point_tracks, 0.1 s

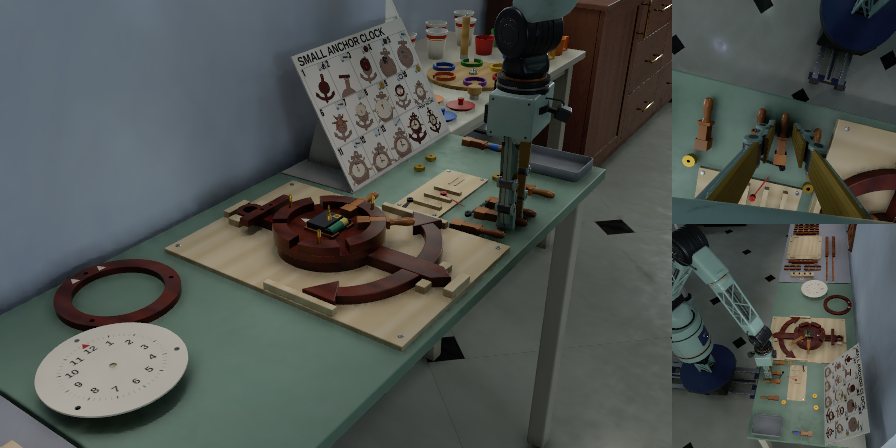R 328 -24 1418, 2 89 46, -51 41 -76, 34. Base. Camera 657, -1 -89 -46
0: (515.4, 150.6, 1.363)
1: (514.3, 204.6, 1.439)
2: (504.7, 215.8, 1.398)
base: (0.000, 0.000, 0.000)

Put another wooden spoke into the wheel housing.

0: (515.7, 150.8, 1.362)
1: (511.3, 208.0, 1.426)
2: (507.7, 212.2, 1.411)
